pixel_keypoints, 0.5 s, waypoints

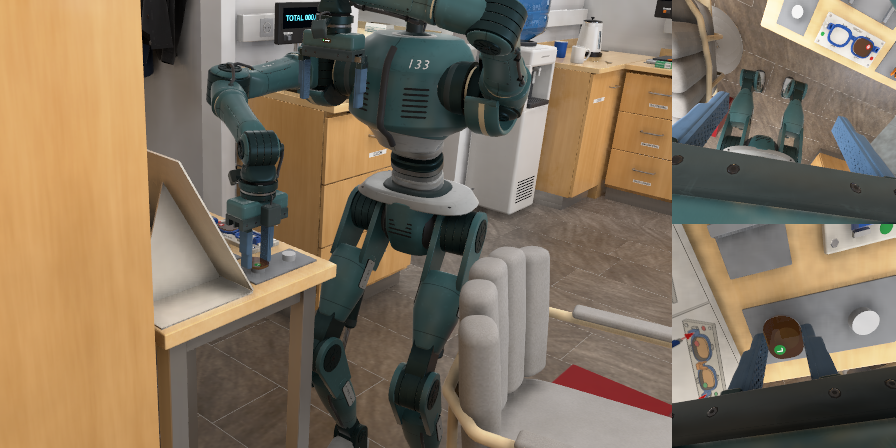R -147 62 1312, -7 93 36, 66 -23 72, 37. L -10 -243 1362, -5 93 36, -85 -23 48, 110. Base. Camera 564, 5 -93 -36

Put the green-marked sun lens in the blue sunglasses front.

R419418540412509549421506529 B500500500
